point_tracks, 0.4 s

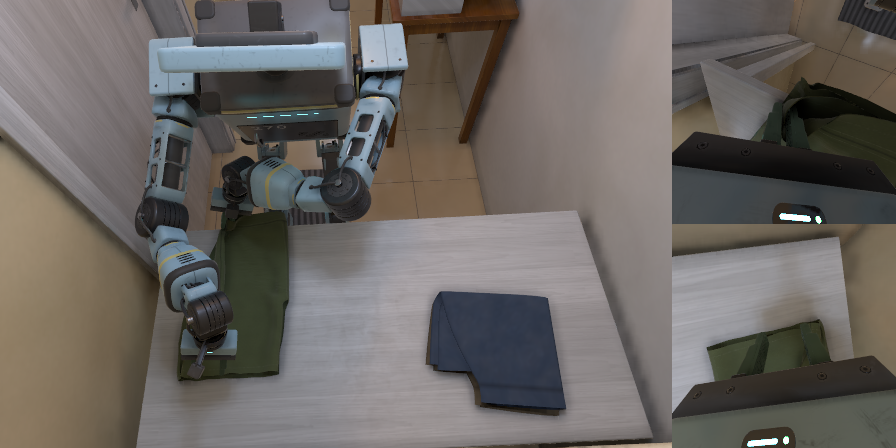R -287 328 1007, -19 74 64, -97 -7 -22, 46. L -315 0 1283, -34 63 70, 93 13 33, 8. Base. Camera 1153, -3 -46 -89
0: (208.9, 337.5, 0.930)
1: (223.2, 368.0, 1.015)
2: (193.0, 368.1, 1.000)
10: (233.1, 194.9, 1.199)
11: (230.7, 223.5, 1.288)
12: (220.8, 222.2, 1.279)
base: (0.000, 0.000, 0.000)

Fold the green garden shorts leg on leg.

0: (208.8, 337.4, 0.931)
1: (223.1, 367.9, 1.015)
2: (193.0, 368.0, 1.001)
10: (233.1, 194.2, 1.198)
11: (231.9, 223.0, 1.288)
12: (219.5, 221.4, 1.277)
